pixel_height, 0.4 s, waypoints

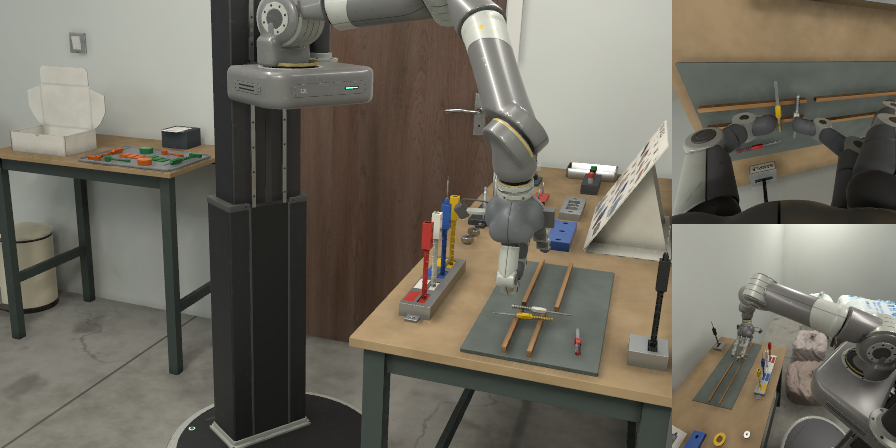R 324 477 1265, 13 97 21, 39 -24 89, 19, tips 0 -22 158, 30 123 159, 0 20 160, -30 119 162. Base. Camera 556, 0 28 96, 100 -2 0

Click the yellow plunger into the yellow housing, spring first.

R524297051488488507500t500500500i500502498m500500500r500505495
